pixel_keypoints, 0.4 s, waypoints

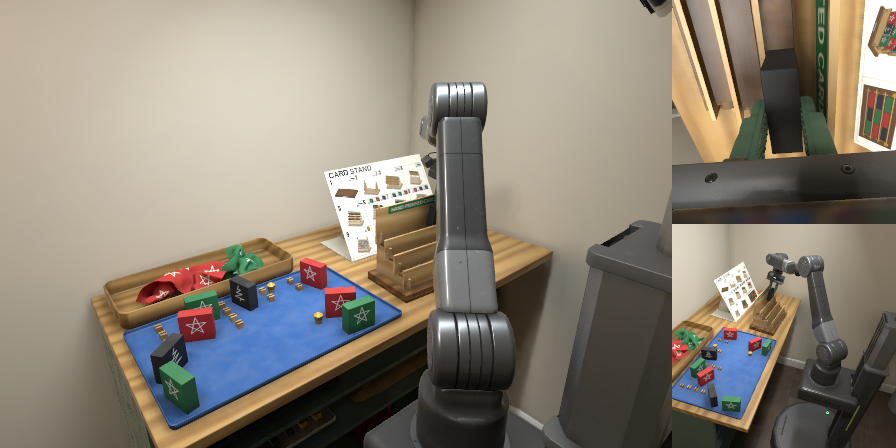R 313 -58 1279, -7 88 48, -54 -44 72, 26. Base. Camera 618, -2 -93 -36

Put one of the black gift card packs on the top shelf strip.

R612416502607475509602472494 B500500500
